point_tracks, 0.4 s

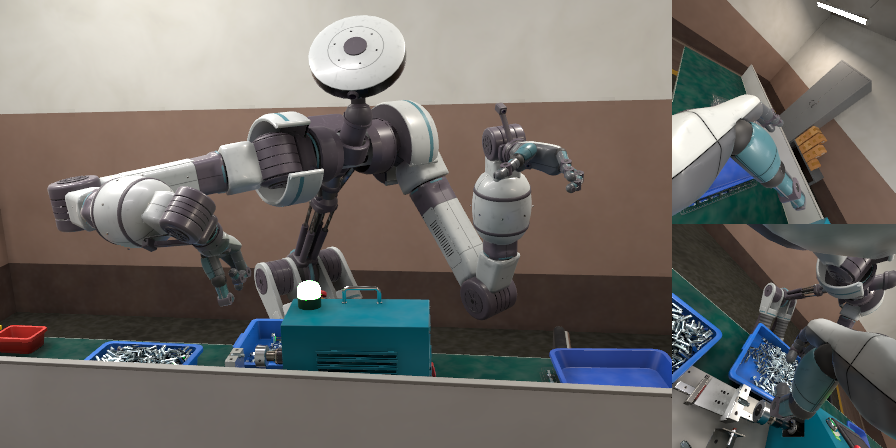R -206 150 1534, 30 91 28, 18 -35 92, 25, tips 24 27 133, 25 90 135, 8 54 93. L 409 -97 1510, -41 46 -79, -91 -11 41, 119, tips 21 13 152, 30 -130 154, 6 -130 154. Camera 720, -4 -97 -25
0: (216.0, 243.0, 1.500)
1: (232.7, 299.7, 1.513)
2: (239.2, 290.3, 1.555)
3: (0.024, 0.027, 0.133)
4: (0.025, 0.090, 0.135)
5: (0.008, 0.054, 0.093)
10: (545.3, 153.0, 1.604)
11: (500.7, 172.8, 1.538)
12: (569.6, 178.3, 1.481)
13: (0.021, 0.013, 0.152)
14: (0.030, -0.130, 0.154)
15: (0.006, -0.130, 0.154)

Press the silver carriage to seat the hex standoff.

done
